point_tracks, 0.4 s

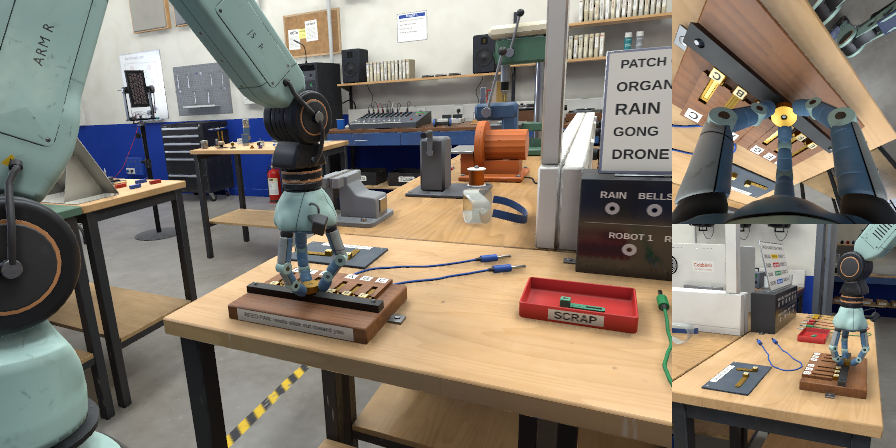R -40 91 765, 6 97 26, -97 0 24, 23, tips 0 -20 146, 18 9 146, -16 11 146. Base. Camera 332, -6 -97 -25
0: (303.5, 206.5, 0.734)
1: (322.9, 282.4, 0.760)
2: (296.0, 281.5, 0.770)
3: (0.000, -0.020, 0.146)
4: (0.018, 0.009, 0.146)
5: (-0.016, 0.011, 0.146)
base: (0.000, 0.000, 0.000)

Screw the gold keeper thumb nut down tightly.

0: (303.8, 206.2, 0.734)
1: (312.4, 284.5, 0.752)
2: (306.3, 278.8, 0.777)
3: (0.000, 0.006, 0.131)
4: (-0.015, -0.008, 0.122)
5: (0.015, -0.009, 0.121)
